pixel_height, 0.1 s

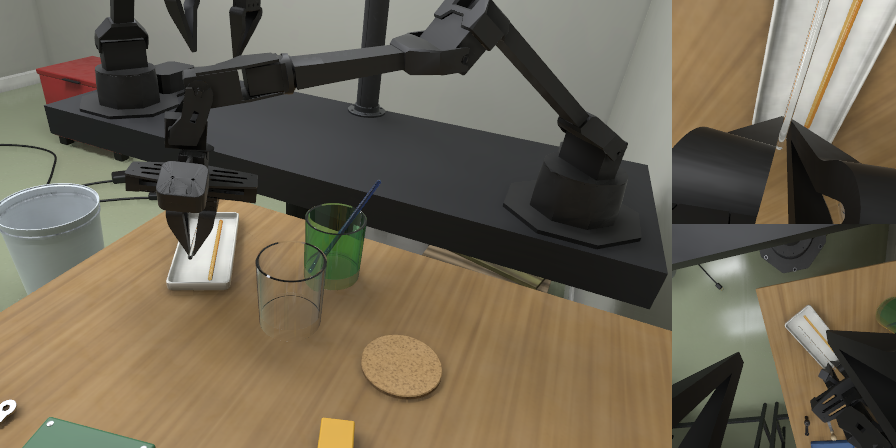R -161 165 723, -6 100 -1, 93 6 -36, 66. L -162 371 531, -10 99 -10, 99 11 9, 5. Camera 420, 3 52 85, 100 -6 0

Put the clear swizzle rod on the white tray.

R212047255 L192256033499500501495
